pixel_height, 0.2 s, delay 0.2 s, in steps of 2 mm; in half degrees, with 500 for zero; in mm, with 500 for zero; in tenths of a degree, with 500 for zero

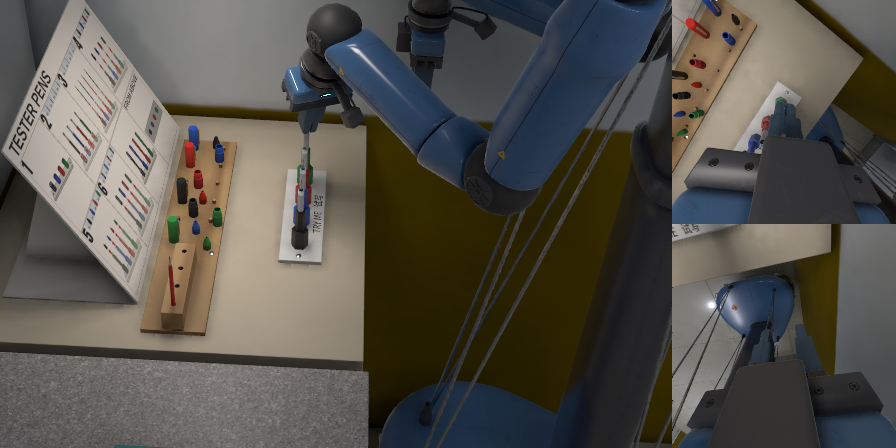R 177 937 1402, -1 100 0, 3 0 100, 30. L 0 951 1327, -14 93 34, 93 0 38, 1. Base. Camera 1943, 3 66 75, 100 -5 0

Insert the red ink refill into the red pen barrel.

R419090503 L308120498500500500515 B500500500
